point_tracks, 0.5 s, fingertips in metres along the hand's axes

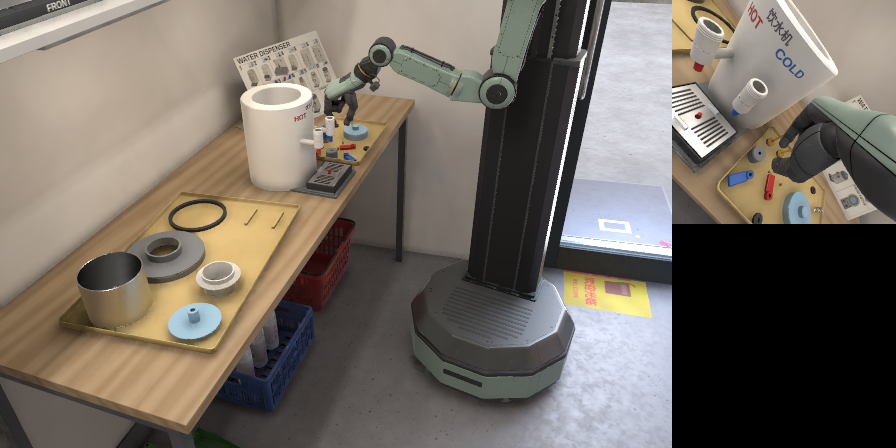R 13 -326 1839, 2 73 69, -99 -9 12, 9, tips 19 36 148, 21 76 150, 8 53 90, -13 48 80. Base. Camera 1683, -4 -83 -55
0: (338.7, 85.5, 1.756)
1: (343.8, 119.7, 1.837)
2: (334.6, 119.1, 1.840)
3 thumb: (0.019, 0.036, 0.148)
4 index: (0.021, 0.076, 0.150)
5 middle: (0.008, 0.053, 0.090)
6 ring: (-0.013, 0.048, 0.080)
base: (0.000, 0.000, 0.000)

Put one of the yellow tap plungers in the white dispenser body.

0: (310.2, 88.2, 1.812)
1: (316.9, 121.1, 1.893)
2: (308.2, 120.9, 1.896)
5 middle: (0.007, 0.052, 0.089)
